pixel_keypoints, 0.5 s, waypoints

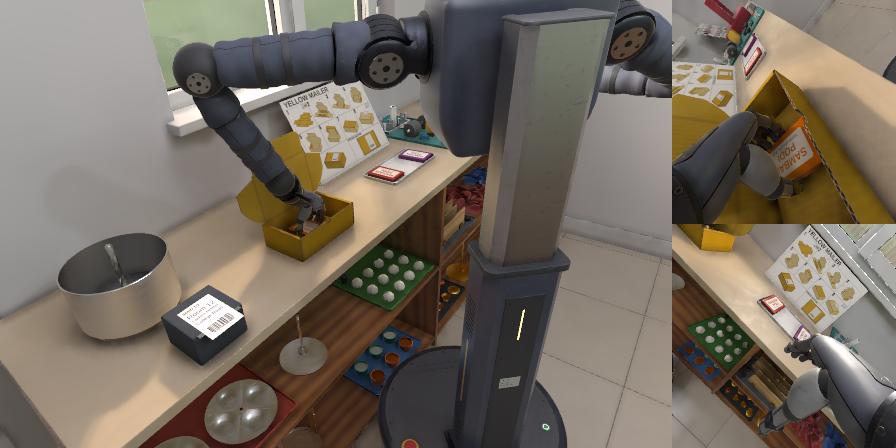R 514 -260 1331, -1 83 55, -91 -23 33, 96, tips 15 -12 123, 21 106 124, 4 106 125, -12 106 122, -28 102 103. L -73 8 1201, -9 77 63, -62 45 -64, 65, tips 15 -8 125, 21 -87 126, 4 -88 125, -12 -83 121, -28 -84 109. Base. Camera 1433, -8 -85 -52

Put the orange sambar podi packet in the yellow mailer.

R675314500t500500500i500500500m500500500r500500500l500502499 L475454503462519500484496505t500502500i500498500m500498500r500498500l500499500 B500500500
